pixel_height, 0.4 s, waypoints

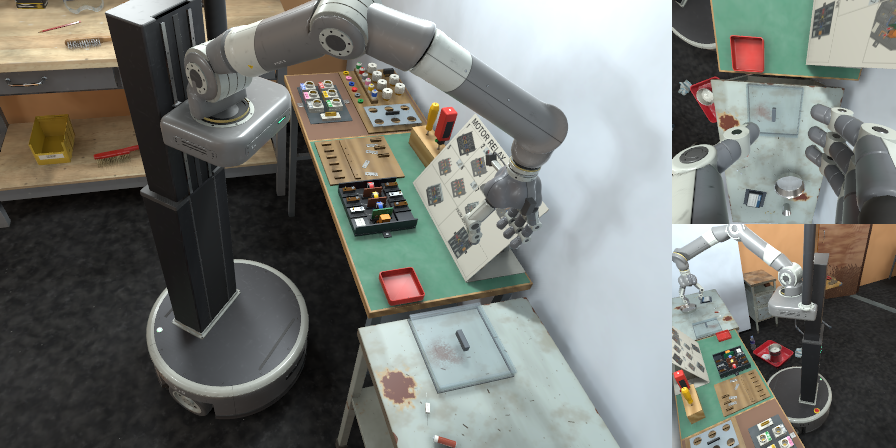R 413 768 739, 0 100 0, 96 0 27, 62, tips 0 -43 176, 30 41 178, 0 42 178, -30 41 179. Base. Camera 1081, 6 72 69, 100 -9 0

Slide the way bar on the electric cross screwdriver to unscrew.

R482184318500498500501t500500500i500500500m500500500r500501500 B500500500
